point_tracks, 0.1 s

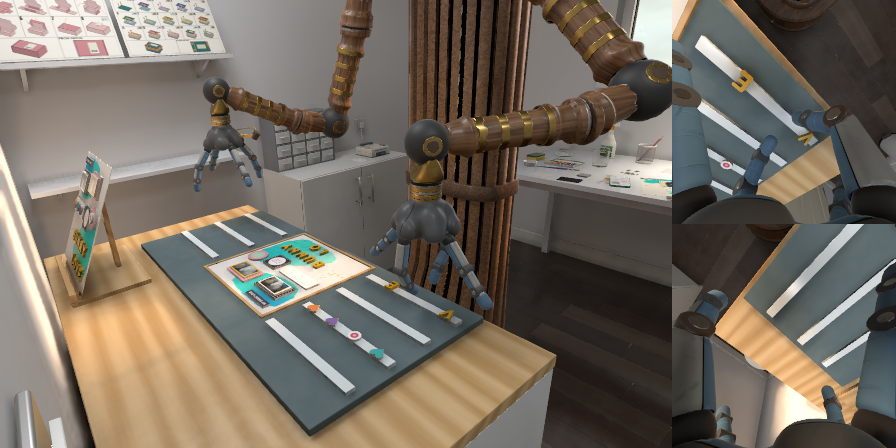R -352 -146 1397, 5 93 36, -79 26 -55, 195, tips 0 -110 179, 146 0 158, 0 109 178, -146 0 158. L 178 116 859, 6 93 37, 79 -27 55, 38, tips 0 29 179, 146 0 158, 0 -28 179, -144 0 160. Base. Camera 505, -6 -93 -36
0: (223.2, 142.7, 1.353)
1: (257.7, 172.5, 1.456)
2: (197.0, 185.9, 1.337)
3: (0.000, -0.110, 0.179)
4: (0.146, 0.000, 0.158)
5: (0.000, 0.109, 0.178)
6: (-0.146, 0.000, 0.158)
10: (423.9, 225.5, 0.815)
11: (432.3, 275.4, 0.875)
12: (412.8, 285.1, 0.843)
13: (0.000, 0.029, 0.179)
14: (0.146, 0.000, 0.158)
15: (0.000, -0.028, 0.179)
16: (-0.144, 0.000, 0.160)
base: (0.000, 0.000, 0.000)

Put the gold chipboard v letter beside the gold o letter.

0: (223.2, 142.6, 1.353)
1: (257.8, 172.5, 1.456)
2: (197.0, 185.8, 1.337)
4: (0.145, 0.000, 0.158)
6: (-0.146, 0.000, 0.157)
10: (443.2, 234.5, 0.784)
11: (450.7, 285.6, 0.844)
12: (431.2, 296.1, 0.812)
14: (0.145, 0.000, 0.158)
15: (0.000, -0.029, 0.179)
16: (-0.147, 0.000, 0.157)
